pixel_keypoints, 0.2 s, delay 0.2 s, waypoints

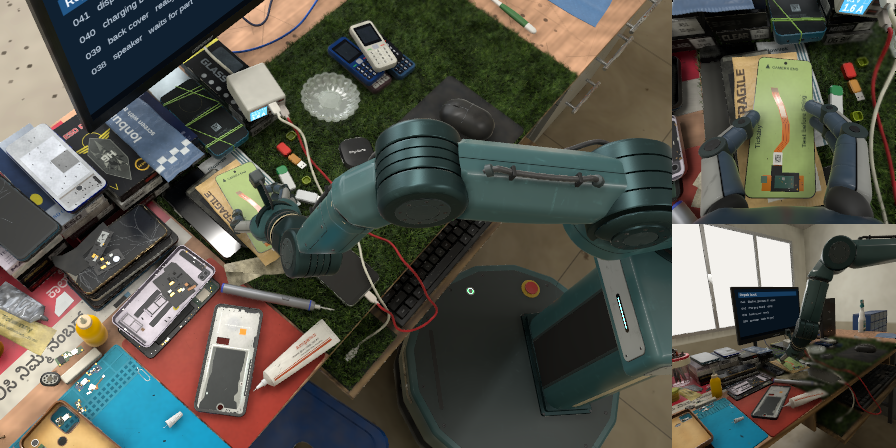R -128 -32 1024, -42 -30 85, 82 -53 22, 48, tips 0 -32 122, 10 27 123, -10 33 123. Camera 955, 10 -44 -89

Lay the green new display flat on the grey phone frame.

R446502496406480498433455495t500507498i500497500m500491499
